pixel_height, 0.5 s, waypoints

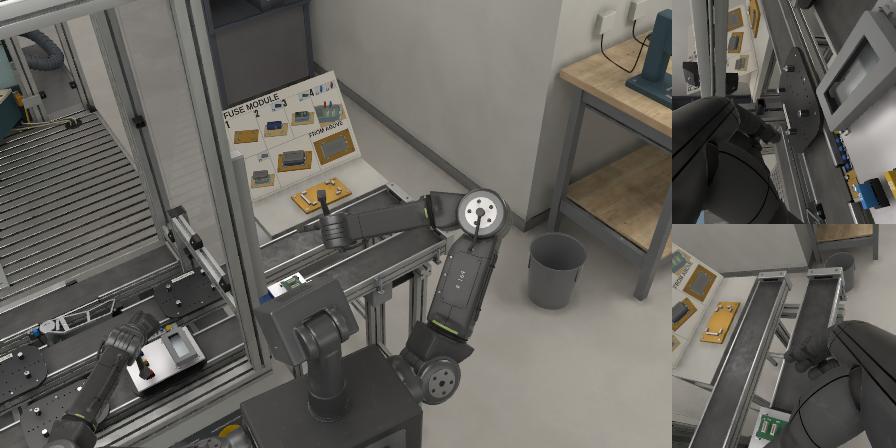R -101 1067 1180, -69 53 49, 72 42 55, 81, tips 13 -10 103, 18 89 104, 3 90 105, -11 90 102, -24 88 86. L -546 1296 1073, -51 76 40, -58 3 -81, 60, tips 13 11 103, 13 -88 104, 5 -37 63, -9 -34 56, -18 -33 50. Base. Camera 1420, -4 67 74, 100 6 0

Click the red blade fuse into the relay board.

R317227353500500500500 L157337121462516478501t500500500i501499500m500500499r500500500l500500500 B500500500
